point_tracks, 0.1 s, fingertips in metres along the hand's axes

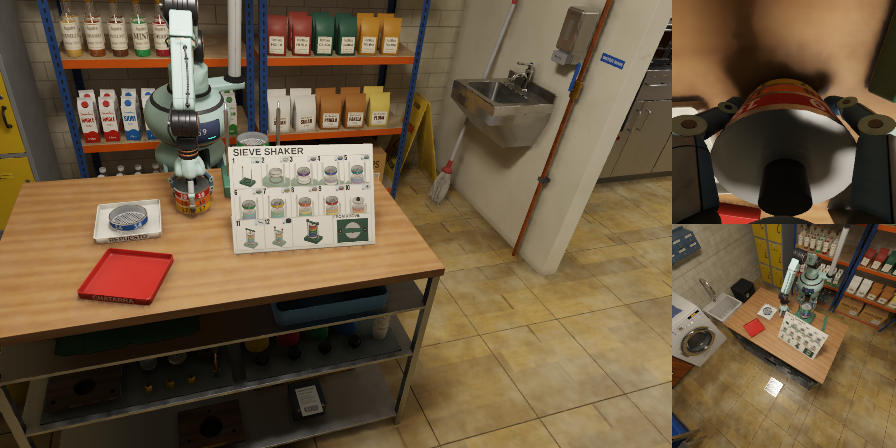R -455 -84 1529, -9 81 58, 96 23 -17, 99, tips 0 -57 147, 50 28 147, -51 29 146. Base. Camera 879, 8 -82 -57
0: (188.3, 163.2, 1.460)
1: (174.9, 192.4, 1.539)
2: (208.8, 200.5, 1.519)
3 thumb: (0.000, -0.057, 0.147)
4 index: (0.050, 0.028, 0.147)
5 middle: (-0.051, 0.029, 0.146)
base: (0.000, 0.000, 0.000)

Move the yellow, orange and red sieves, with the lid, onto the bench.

0: (188.5, 164.0, 1.462)
1: (177.1, 193.8, 1.540)
2: (206.7, 200.8, 1.522)
3 thumb: (0.000, -0.040, 0.146)
4 index: (0.026, 0.017, 0.145)
5 middle: (-0.027, 0.016, 0.144)
